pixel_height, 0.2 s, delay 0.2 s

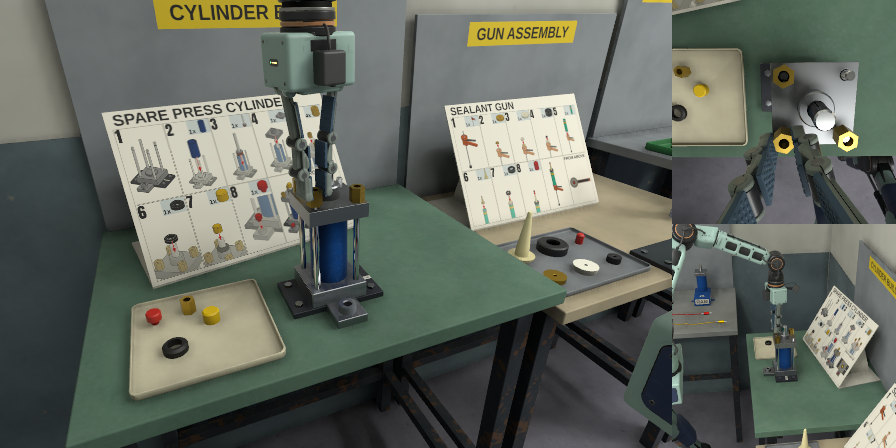R -31 194 531, 1 100 0, 79 0 61, 18. Base. Camera 400, 0 44 90, 100 1 0

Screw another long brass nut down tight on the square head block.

R313181206499500501515 B500500500
